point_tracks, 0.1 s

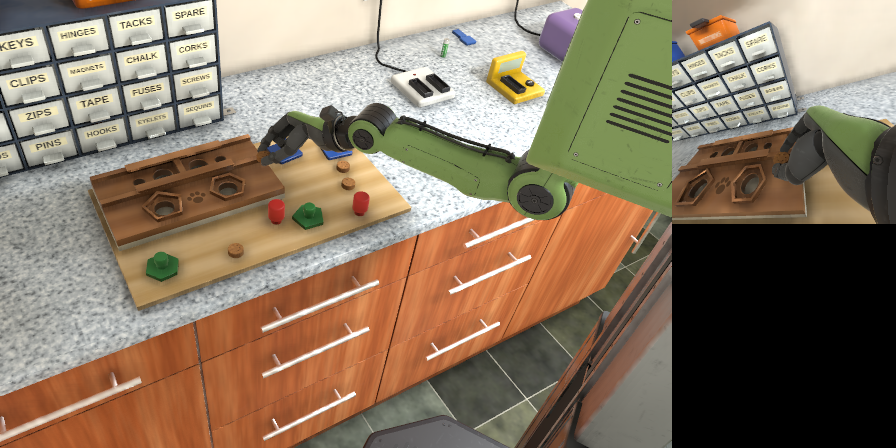R -129 -129 1126, -79 56 26, -29 -70 65, 9, tips 16 30 124, 15 64 125, 7 44 66, -10 42 59. Base. Camera 1722, 8 -70 -71
0: (315.4, 113.2, 1.095)
1: (266.4, 157.7, 1.117)
2: (263.2, 148.0, 1.135)
3: (0.016, 0.030, 0.124)
4: (0.015, 0.064, 0.125)
5: (0.007, 0.044, 0.066)
6: (-0.010, 0.042, 0.059)
base: (0.000, 0.000, 0.000)

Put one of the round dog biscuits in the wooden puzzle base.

0: (285.5, 106.9, 1.097)
1: (237.5, 151.2, 1.120)
2: (235.3, 144.5, 1.133)
3: (0.016, 0.036, 0.123)
4: (0.016, 0.059, 0.124)
5: (0.007, 0.044, 0.065)
